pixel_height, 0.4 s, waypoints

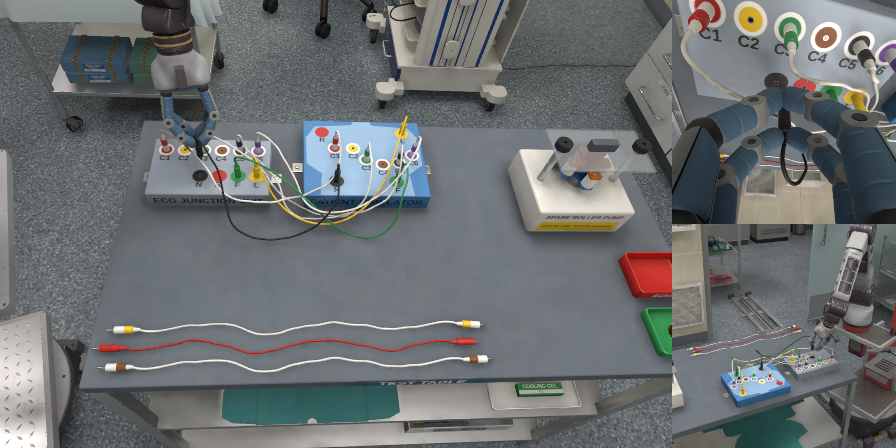R -206 645 602, 11 93 -36, 95 0 30, 0, tips 18 -6 146, 18 5 146, -18 9 147, -18 -8 147. Base. Camera 767, 6 84 55, 100 -8 0

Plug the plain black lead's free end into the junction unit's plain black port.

R195134119500500500500t500507497i500489495m500485493r500515493 B500499500
